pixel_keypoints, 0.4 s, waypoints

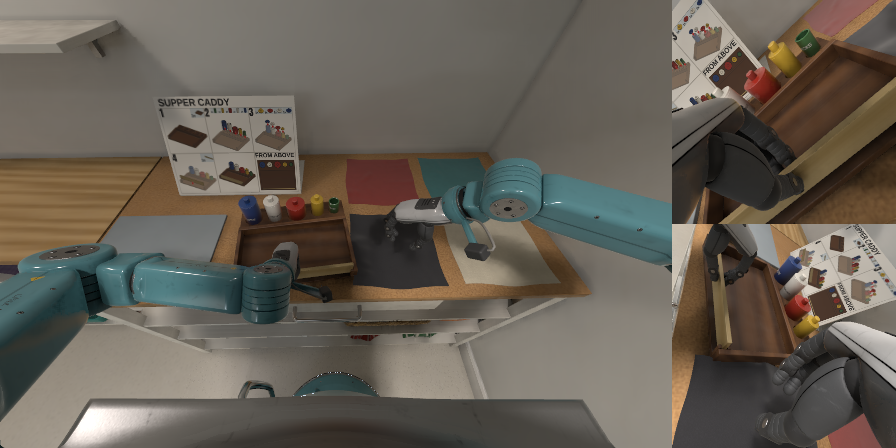R 150 36 497, 0 61 79, -82 -45 35, 32, tips 16 23 125, 21 70 125, 4 70 125. L -101 117 546, -1 55 84, 14 83 -54, 2, tips 14 -38 124, 21 -55 125, 4 -55 125. Base. Head 0 52. Camera 1357, 0 -62 -79

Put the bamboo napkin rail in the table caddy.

R582467500578532498554513502t500499500i500500500m500501500 L450543525459578524458570517t503468484i498522488m501512494 E499500
